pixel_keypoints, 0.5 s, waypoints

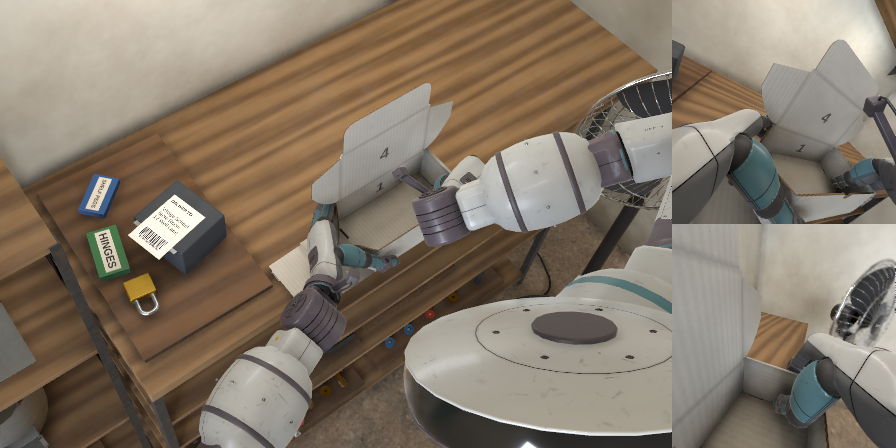R 221 -71 1574, -13 13 98, 77 -61 19, 3, tips 23 41 151, 30 65 155, 6 64 154. L 58 13 1499, 70 -22 68, 59 71 -38, 119, tips 19 17 148, 30 -141 145, 6 -133 153. Base. Camera 2158, 5 -54 -84

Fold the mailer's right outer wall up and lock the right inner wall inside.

R630428500605452500617439500t500496499i501503500m501503500 L485532501553548502510472500t499498501i501504502m500505501
